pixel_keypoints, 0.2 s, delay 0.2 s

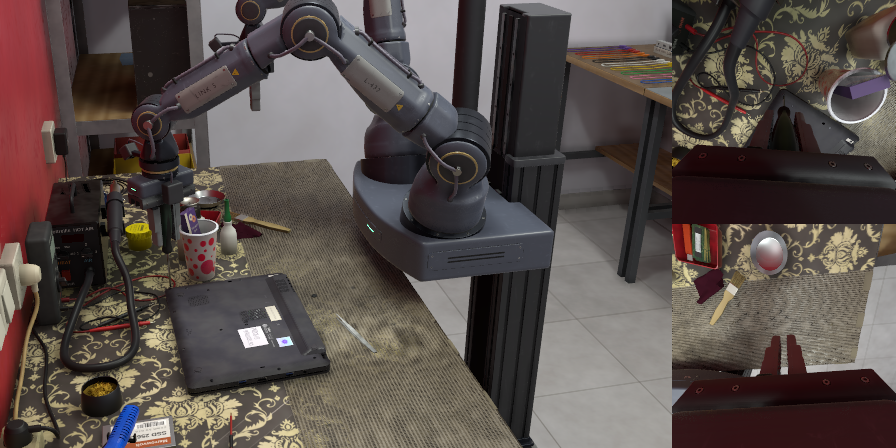R -190 -281 1886, -1 91 40, -24 -39 89, 8. L -311 21 1464, 0 91 41, 71 -28 65, 26. Base. Camera 747, 1 -91 -41

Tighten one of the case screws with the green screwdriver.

R417245500420324498418318502 L325424500331512496330519504 B500500500
